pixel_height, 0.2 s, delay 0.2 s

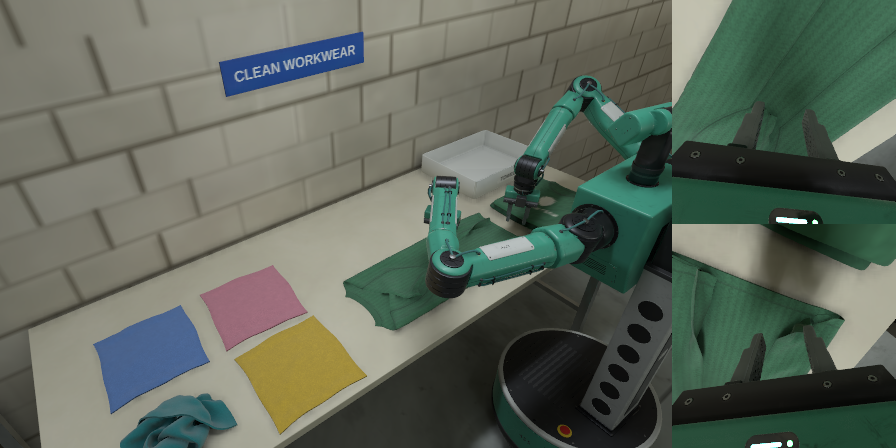R 605 934 1296, -2 100 -2, 92 1 -40, 44. L 305 921 1174, 0 100 -1, 91 -1 -42, 44. Base. Camera 1025, -3 58 81, 100 5 0

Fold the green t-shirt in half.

R522221092500471500500 L446223106500469500500 B500500500
